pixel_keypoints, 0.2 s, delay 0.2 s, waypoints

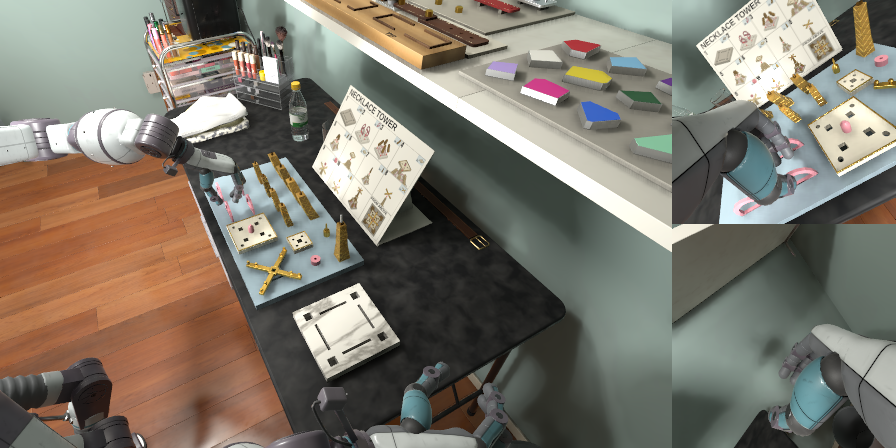R 176 224 544, 51 -35 78, 85 36 -39, 45, tips 21 26 153, 30 91 154, 6 91 154. L -314 -77 1127, 2 72 70, -89 33 -32, 23, tips 21 -36 153, 34 -80 155, 9 -80 154. Base. Camera 1540, -2 -72 -70

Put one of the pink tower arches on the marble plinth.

R598843503605723501647757504t500500500i500500501m500500500 L382417515385470515396464513t500497500i500504500m500503500 B500500500
